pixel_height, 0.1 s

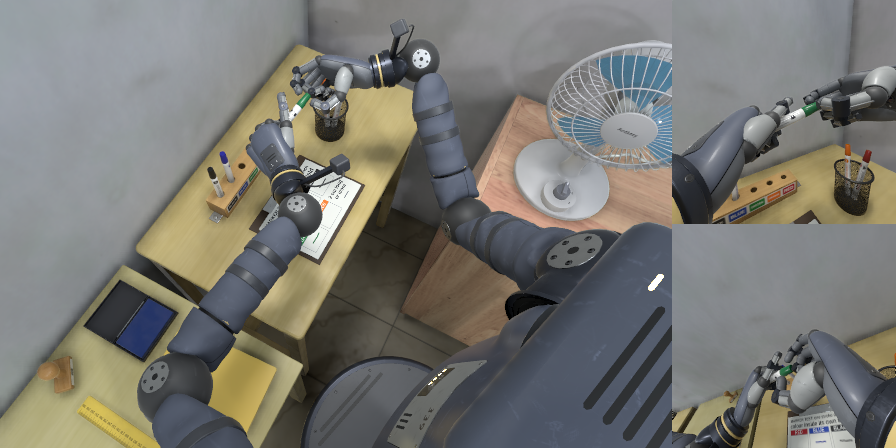R -37 607 537, -67 28 -69, -72 1 70, 12, tips 17 28 107, 17 67 108, 6 43 77, -10 40 66, -21 39 60. L -76 677 534, 9 58 81, 67 56 -48, 0, tips 62 -94 84, 23 -43 55, 5 -47 63, -13 -44 55, -29 -45 53. Base. Camera 869, 3 90 44, 100 -4 0

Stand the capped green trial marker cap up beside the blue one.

R299104255494498506501t500500500i500500500m500501503r500500500l500500500 L283127191498499501500t499501502i500499500m500498497r500499498l500500501 B500500500
